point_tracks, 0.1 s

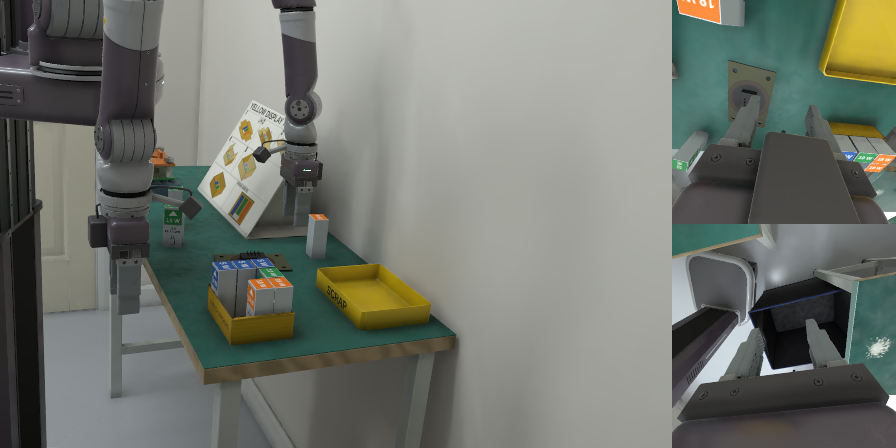R -294 99 970, -10 94 32, 42 33 -85, 56. L -84 -18 1438, -9 95 30, 37 31 -88, 62. Base. Camera 1367, 10 -95 -31
0: (124.0, 212.1, 0.931)
1: (119.0, 282.9, 1.002)
2: (128.0, 305.7, 0.937)
10: (298.7, 157.4, 1.402)
11: (300.9, 220.4, 1.402)
12: (288.2, 208.6, 1.474)
base: (0.000, 0.000, 0.000)

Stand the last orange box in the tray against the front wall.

0: (124.4, 212.0, 0.932)
1: (119.3, 282.8, 1.002)
2: (128.2, 305.6, 0.937)
10: (311.4, 152.3, 1.459)
11: (313.0, 212.9, 1.460)
12: (300.8, 201.5, 1.532)
